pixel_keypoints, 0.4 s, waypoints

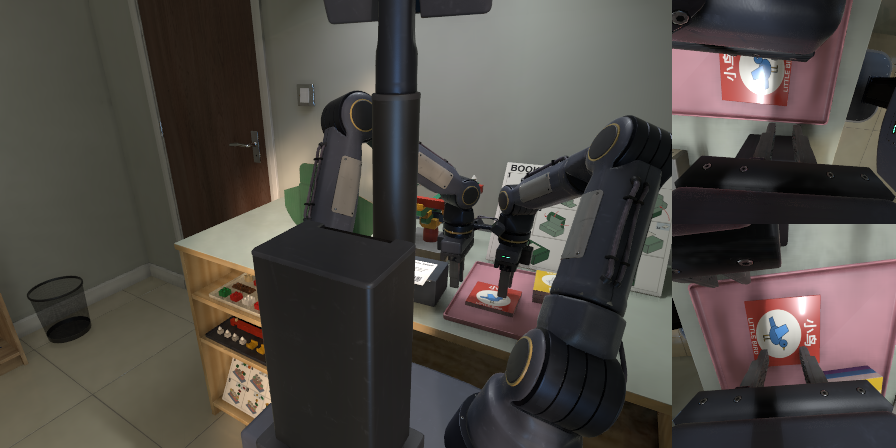R 407 152 997, 1 92 39, 54 -33 78, 44. L 293 135 1006, 7 93 35, -53 34 -78, 24. Base. Camera 579, -4 -93 -37

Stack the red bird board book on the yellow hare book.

R696522473686598482688585468 L631507535 B500500500
